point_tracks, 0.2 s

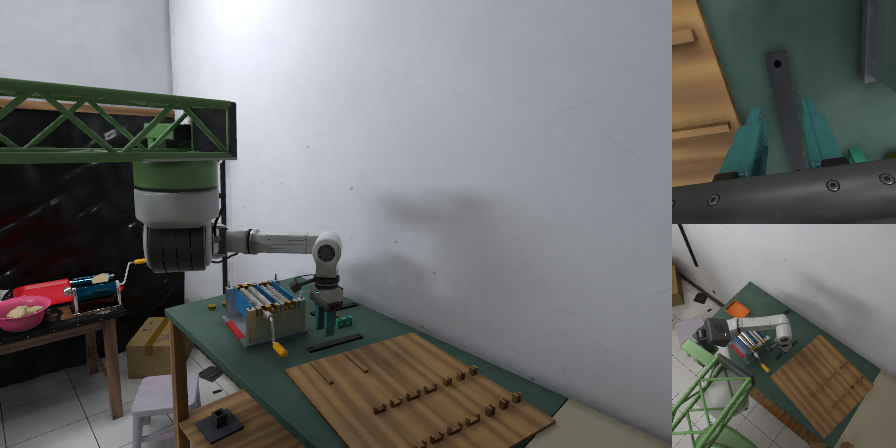R -30 285 1109, -4 98 21, -54 -20 82, 34. Base. Camera 569, 4 -98 -21
0: (325.4, 285.7, 1.084)
1: (329.1, 331.2, 1.087)
2: (318.9, 323.2, 1.131)
base: (0.000, 0.000, 0.000)

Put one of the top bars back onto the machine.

0: (328.9, 290.6, 1.095)
1: (332.9, 335.7, 1.097)
2: (322.7, 327.7, 1.141)
